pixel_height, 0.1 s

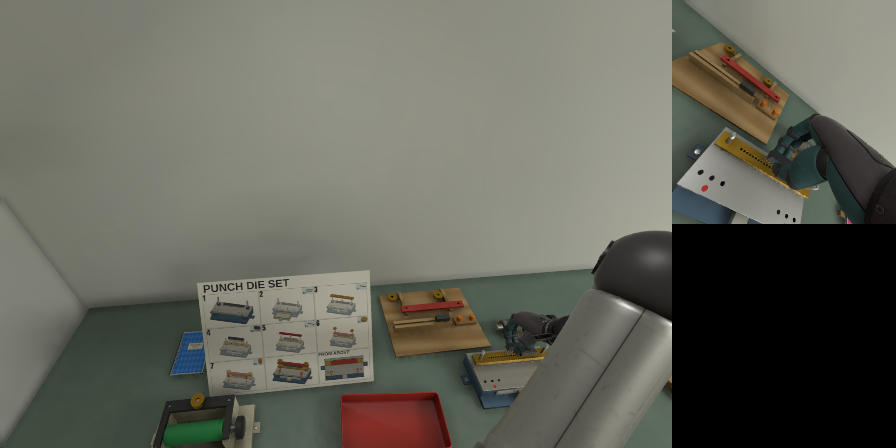R 452 734 455, 0 100 0, -10 0 99, 9, tips 15 34 124, 24 58 125, 6 58 126, -10 43 56, -22 42 51. Base. Camera 845, 0 61 79, 100 0 0

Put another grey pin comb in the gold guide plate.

R515345106500499500491t502521492i498491496m499489495r500499500l500500500 B500500500
